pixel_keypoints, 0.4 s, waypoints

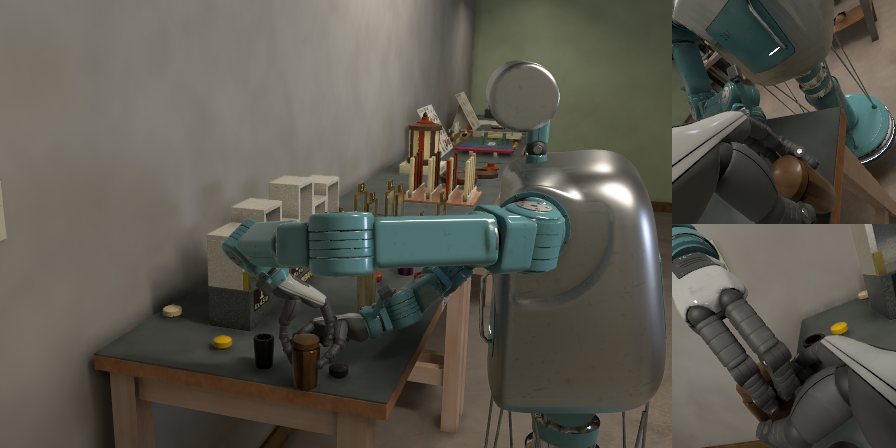R -54 250 1319, -47 56 -68, -87 -14 48, 44, tips 15 17 124, 21 76 126, 5 76 125. L -55 217 1301, -1 97 24, -90 10 -43, 59, tips 15 -10 124, 21 -84 126, 4 -84 125. Base. Camera 612, 1 -97 -25

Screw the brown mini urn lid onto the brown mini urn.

R503638497481704501460694498t501517497i500490498m499495499 L471582501463687486477662516t500501500i500500500m500500500 B500500500
